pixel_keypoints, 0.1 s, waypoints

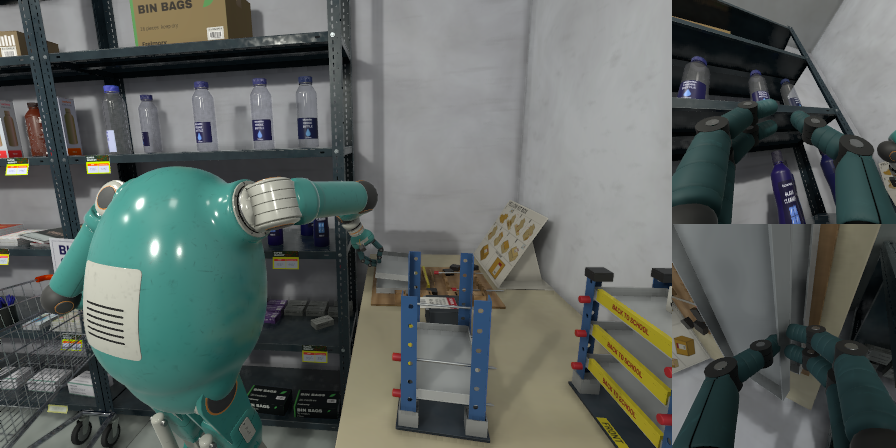R 156 143 1443, 51 77 39, -86 47 20, 0, tips 0 -8 146, 12 10 145, -12 7 146. L -445 -35 1273, 43 -89 14, 84 34 -42, 12, tips 0 15 145, 12 -14 147, -12 -14 146. Base. Camera 539, -3 -98 -21

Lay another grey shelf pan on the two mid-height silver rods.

R524490444542522456536529453t500525484i500483493m500480489 L353530500372485502367481498t500500500i500500500m500500500 B500500500
